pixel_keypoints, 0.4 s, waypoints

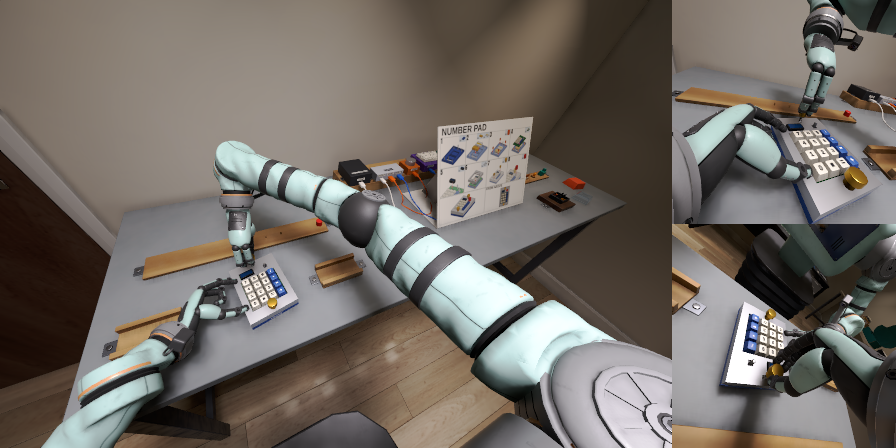R -196 74 508, -7 71 70, 7 70 -71, 14, tips 13 25 104, 20 51 106, 5 51 105. L -208 151 472, 68 4 74, 56 62 -55, 39, tips 16 -4 105, 15 -75 106, 6 -37 61. Base. Camera 490, 8 -71 -70

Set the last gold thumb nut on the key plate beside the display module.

R402491504415542495413553514t501506499i499496499m500498499 L333625510406625504397589512t496500500i497500500m500500500 B500500500
